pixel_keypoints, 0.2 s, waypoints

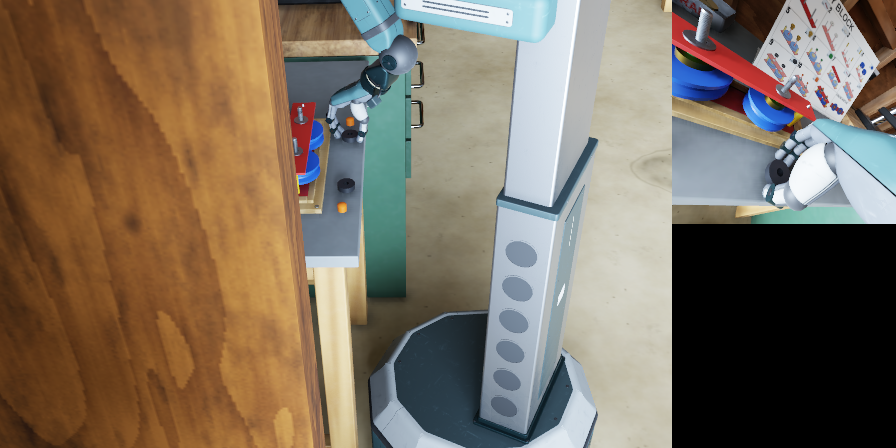R 29 -194 1773, 6 77 63, -85 -30 44, 36, tips 15 21 124, 24 72 125, 6 72 125. Base. Camera 1847, -6 -77 -63

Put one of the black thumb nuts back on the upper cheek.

R509291500522368501502361499t500503500i500495500m500496500 B500500500
